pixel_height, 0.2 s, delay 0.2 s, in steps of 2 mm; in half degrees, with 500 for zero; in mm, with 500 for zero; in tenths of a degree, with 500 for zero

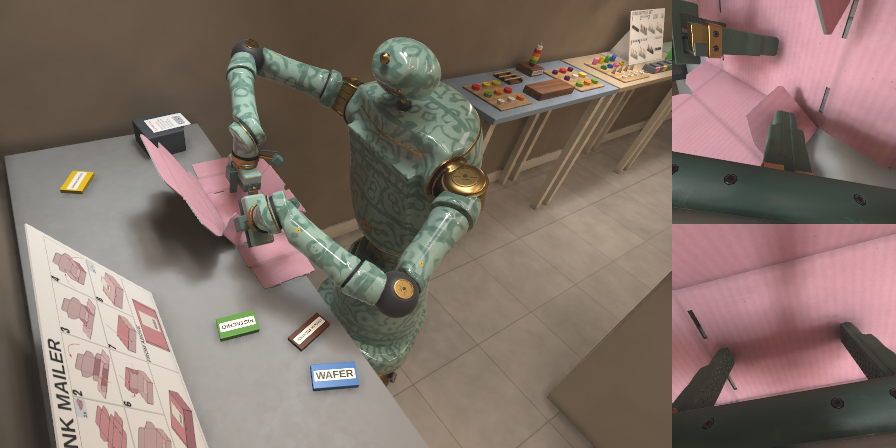R -158 761 897, -7 100 -5, 53 0 -85, 110. L -135 722 755, -43 73 52, 32 67 -67, 0. Base. Camera 1636, 9 67 74, 99 -13 0

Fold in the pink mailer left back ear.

R241202434499500499501 L229227447492500513500 B500500500
